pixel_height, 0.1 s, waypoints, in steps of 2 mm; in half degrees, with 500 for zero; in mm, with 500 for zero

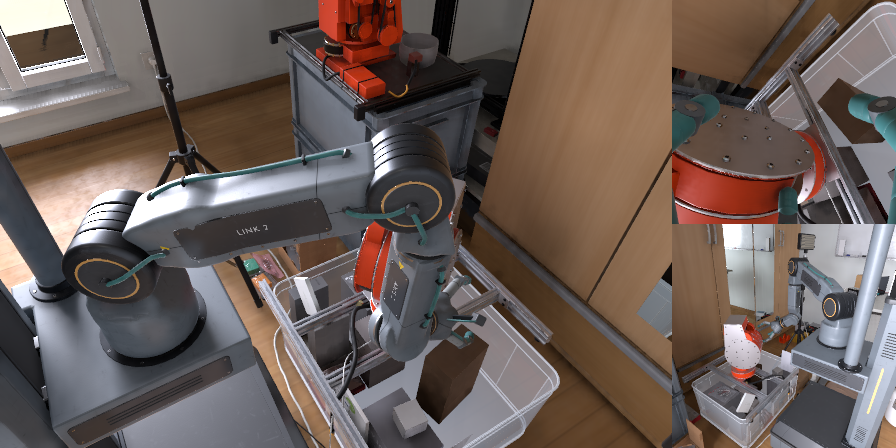R 234 833 617, 53 59 61, -39 81 -44, 110, tips 0 -63 146, 55 32 147, -51 34 146. Camera 1386, 0 69 72, 100 0 0

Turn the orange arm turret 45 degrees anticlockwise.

R462303277501497499491t500500500i500501500m508485502
